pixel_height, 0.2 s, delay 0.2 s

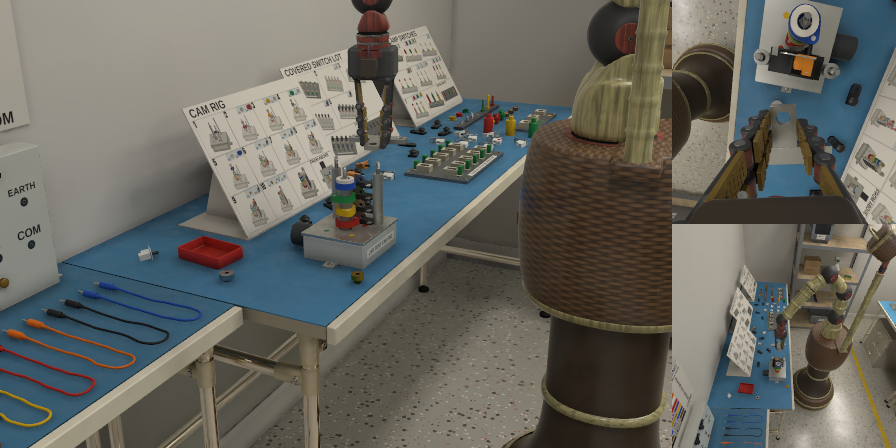R 68 403 1558, 1 100 1, -96 1 27, 29. Base. Camera 615, -1 35 93, 100 2 0

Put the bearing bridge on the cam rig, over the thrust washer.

R348145216499524501490 B500500500
